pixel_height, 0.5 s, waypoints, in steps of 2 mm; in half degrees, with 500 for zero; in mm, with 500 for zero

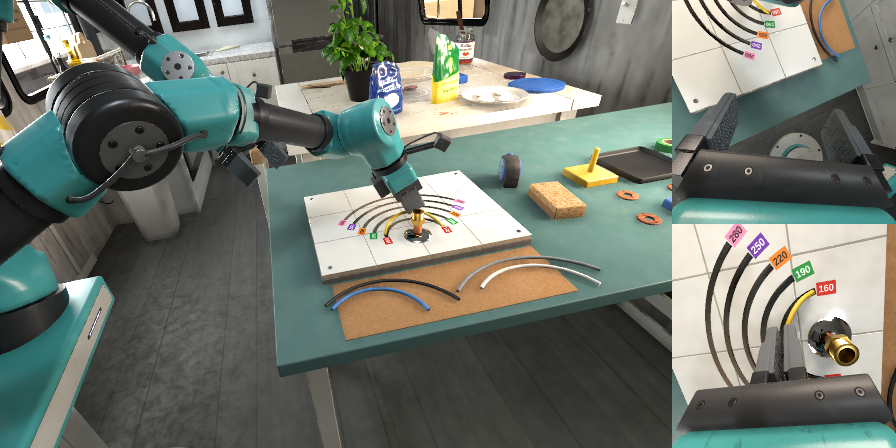R 117 384 645, 43 90 8, 19 0 -98, 5. L -163 279 649, 60 73 -32, -35 -12 -93, 94. Camera 1327, -5 54 84, 100 10 0

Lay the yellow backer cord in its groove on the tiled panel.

R410209461500501500502 L264166524
